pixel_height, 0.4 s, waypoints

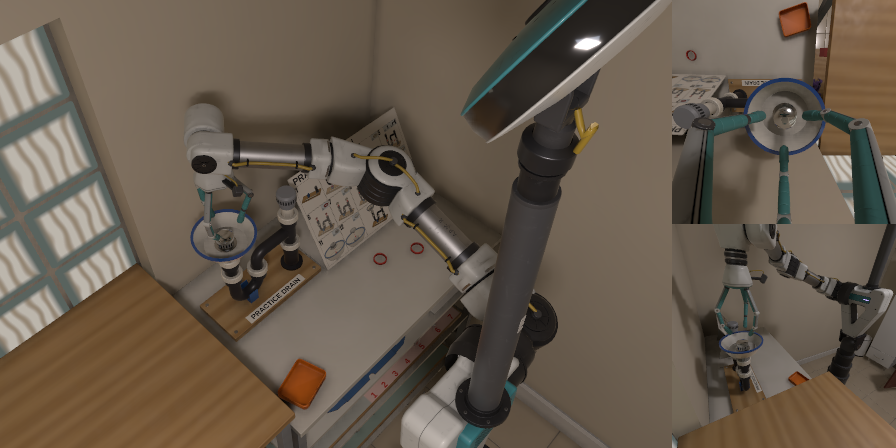R -257 1155 957, 0 100 0, -96 0 -28, 64, tips 0 -38 199, 33 19 199, -33 19 200. Base. Camera 1522, 0 77 64, 100 0 0

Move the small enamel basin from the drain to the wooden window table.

R225241295500500499501t500499500i500500500m500500500 B500500500
